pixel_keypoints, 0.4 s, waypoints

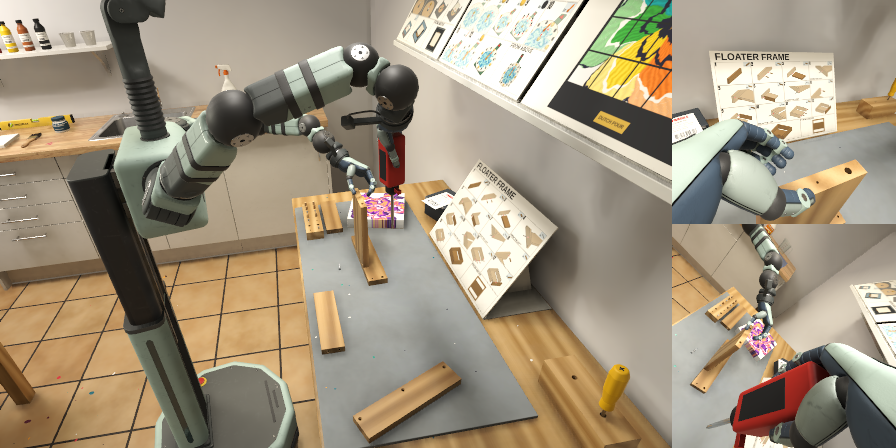R 104 -133 854, 9 81 58, 3 -59 81, 32, tips -5 16 101, 19 57 104, 5 65 105, -14 61 101. L 76 -98 1231, 10 93 -35, -99 4 -15, 34, tips 13 -15 105, 17 -63 105, 3 -62 105, -11 -63 102. Base. Camera 816, -7 -85 -53

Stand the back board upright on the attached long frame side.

R547315501549407508547394493t523549476i497473488m499479493r503491499 L519392504517445504532444503t500500499i500500500m500500500r500499500 B500500500
